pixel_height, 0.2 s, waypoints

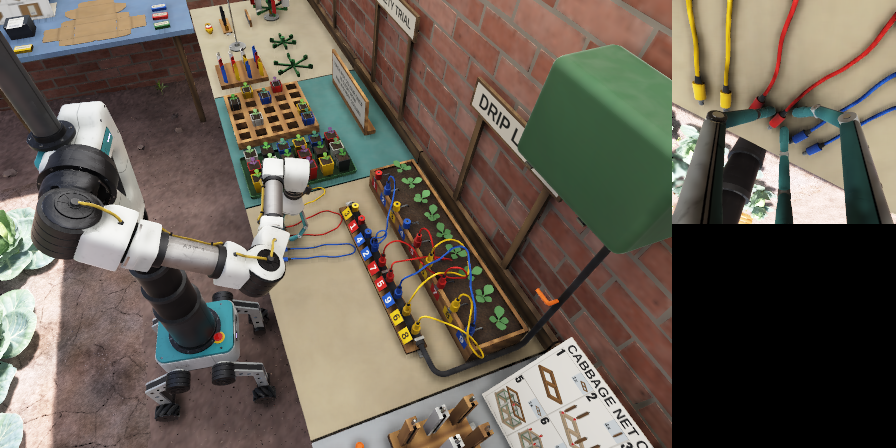R -185 1143 840, -21 97 -9, 39 0 -92, 30, tips 0 -22 199, 17 12 198, -19 11 200. Base. Camera 1156, -1 79 62, 100 1 0

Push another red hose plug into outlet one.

R283237009500500501486t500509500i497496502m507495500 B500500500
